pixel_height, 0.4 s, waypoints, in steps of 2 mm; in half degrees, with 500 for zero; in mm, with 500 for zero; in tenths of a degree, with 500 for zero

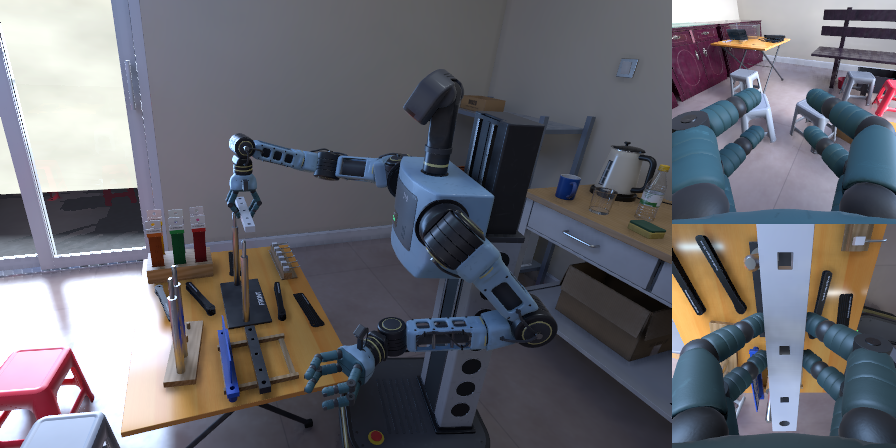R -271 520 1232, 0 100 0, 94 0 34, 23, tips 19 -19 130, 19 21 130, -19 20 130, -19 -19 130. L 6 616 592, -73 7 -68, -68 0 73, 35, tips 19 26 131, 19 -26 131, -19 -26 131, -19 26 131. Base. Camera 1303, 3 40 91, 100 -6 0

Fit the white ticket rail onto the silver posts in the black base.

R238219389500500500486t500520491i500466482m500467483r500532483 L318388343500500500499i500500500m500500500r500500500 B500500500
